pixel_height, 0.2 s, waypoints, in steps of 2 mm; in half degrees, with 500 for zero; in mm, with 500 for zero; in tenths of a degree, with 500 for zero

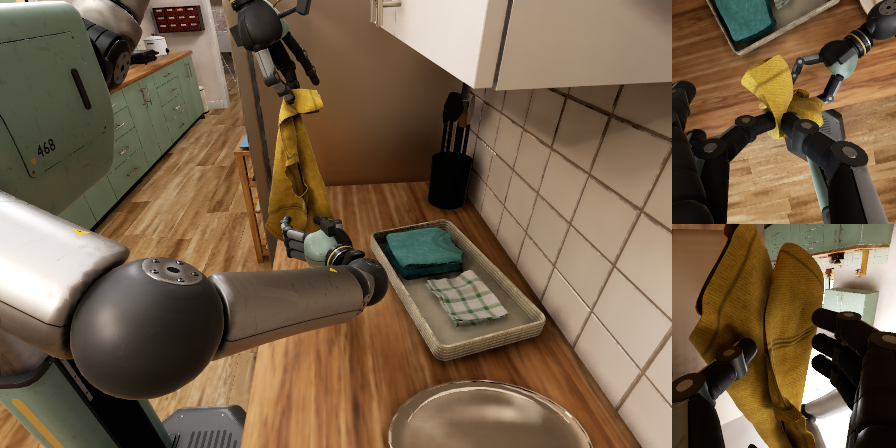R -84 419 634, -48 10 87, -87 0 -49, 47, tips 0 -33 145, 23 32 147, 0 32 147, -23 32 147. L -91 156 674, 32 94 -5, -28 4 -96, 0, tips 0 5 144, 23 -78 145, 0 -12 145, -23 -78 145. Base. Camera 1524, -2 55 84, 100 4 0

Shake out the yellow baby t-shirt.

R301222553500500499499t500500500m500500500r500500500 L288092684t500486492i500500500m500523490r500500500 B500500500
